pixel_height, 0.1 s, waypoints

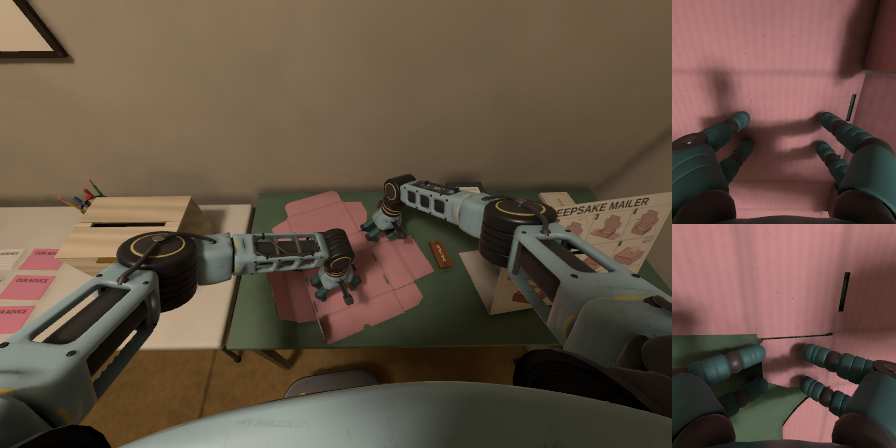R 142 705 442, -12 99 -5, -92 -14 -36, 30, tips 19 -24 109, 19 23 109, -19 23 109, -19 -24 109. L -1 688 262, 0 100 0, -93 0 -36, 70, tips 19 43 129, 19 -43 129, -19 -43 129, -19 44 129. Base. Head -8 55. Camera 702, 0 82 57, 100 0 0

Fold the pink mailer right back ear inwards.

R376235001500500500499t500500500i500501500m500501500r500500500 L334288005500500500499t500499500i500500501m500499500r500500500 B500501500 E500500
